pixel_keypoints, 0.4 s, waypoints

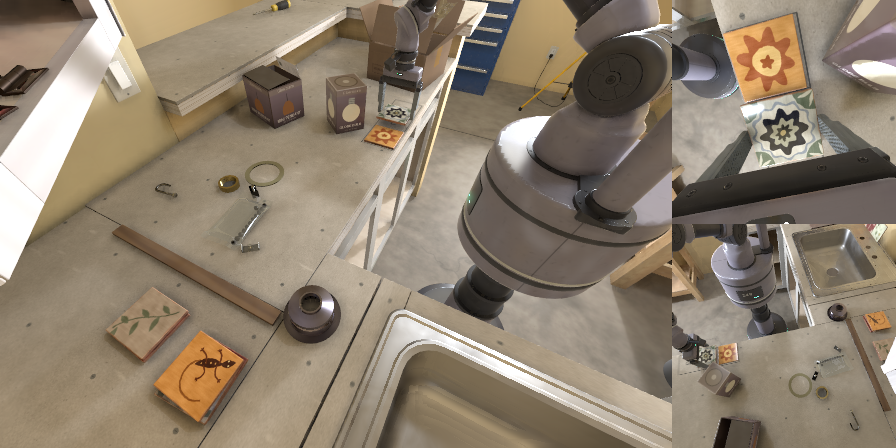R 204 -380 995, 0 66 75, -88 -35 31, 101. Camera 1472, 0 -65 -76

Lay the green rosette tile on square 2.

R564289526573347527543336522
